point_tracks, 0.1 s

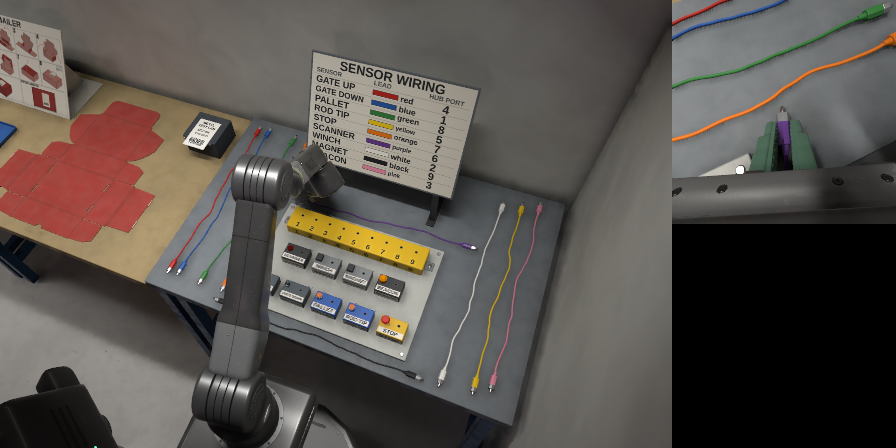R -118 -100 1599, -42 6 91, 69 -63 36, 13. Base. Camera 2116, -6 -54 -84
0: (310.6, 184.4, 1.490)
1: (291.7, 192.8, 1.593)
2: (299.6, 186.1, 1.604)
base: (0.000, 0.000, 0.000)

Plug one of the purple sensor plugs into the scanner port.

0: (307.3, 181.7, 1.452)
1: (290.4, 190.6, 1.557)
2: (295.2, 186.4, 1.565)
